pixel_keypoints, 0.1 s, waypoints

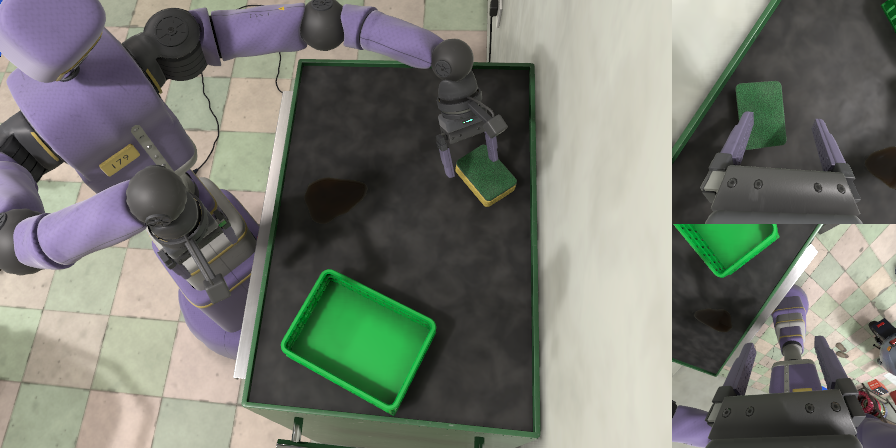R -176 39 829, 11 39 91, -78 61 -17, 68. L 226 -105 1021, 28 81 51, -93 35 -6, 68. Camera 1950, -11 -39 -91

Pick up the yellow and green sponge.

R340489501397512501344571501 L629309503627422497670385502
